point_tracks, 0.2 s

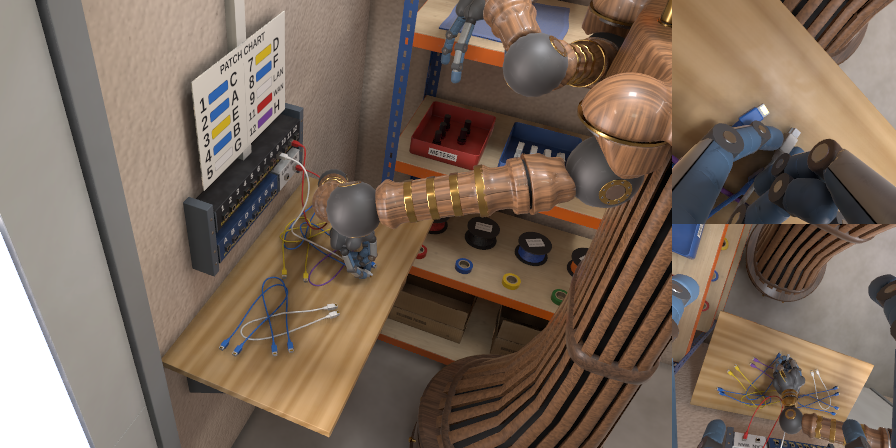R 349 -378 1455, 8 87 49, -71 40 -58, 195, tips 0 -110 179, 109 0 179, 0 109 179, -109 0 179. L 80 128 1727, 30 81 50, 86 0 -52, 0, tips 0 -21 147, 14 0 179, 0 25 104, -14 0 179. Base. Camera 1254, 5 -75 -66
0: (484.7, 10.1, 1.396)
1: (507.6, 52.0, 1.518)
2: (455.7, 74.5, 1.392)
3: (0.000, -0.110, 0.179)
4: (0.109, 0.000, 0.179)
5: (0.000, 0.109, 0.179)
6: (-0.109, 0.000, 0.179)
10: (351.2, 234.4, 1.667)
11: (366.8, 268.9, 1.722)
12: (360.6, 268.6, 1.732)
13: (0.000, -0.021, 0.147)
14: (0.014, 0.000, 0.179)
15: (0.000, 0.025, 0.104)
16: (-0.014, 0.000, 0.179)
base: (0.000, 0.000, 0.000)

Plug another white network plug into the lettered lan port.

0: (484.6, 10.1, 1.396)
1: (507.6, 51.9, 1.518)
2: (455.7, 74.5, 1.392)
13: (0.000, -0.026, 0.142)
14: (0.006, 0.000, 0.178)
15: (0.000, 0.025, 0.111)
16: (-0.007, 0.000, 0.178)
